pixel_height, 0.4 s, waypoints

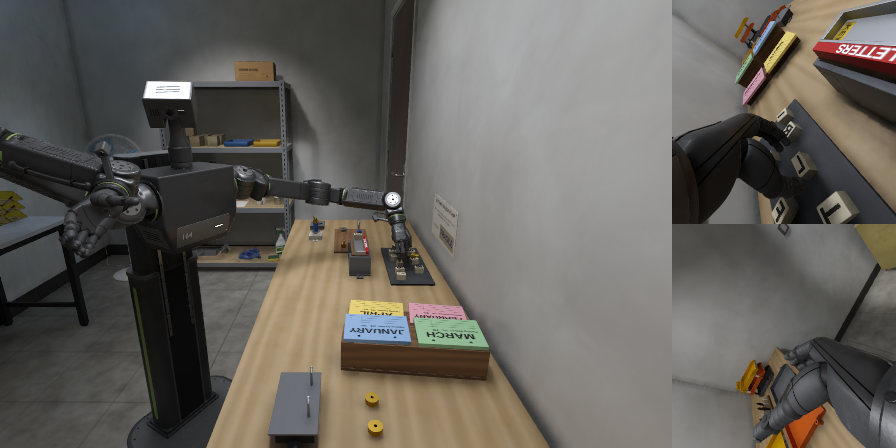R -351 158 538, 77 -2 -64, -59 38 -72, 81, tips 13 -10 103, 18 89 104, 3 90 105, -11 90 102, -24 88 86. L 237 511 1269, 17 98 0, -1 0 100, 42, tips 12 -12 104, 20 -67 105, 6 -66 105, -8 -34 55, -18 -32 50. Base. Camera 566, 0 29 96, 100 0 0

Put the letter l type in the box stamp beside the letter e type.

R103218408 L399260032500498500487t501493500i500508500m500508500r500501499l501500499 B500500500
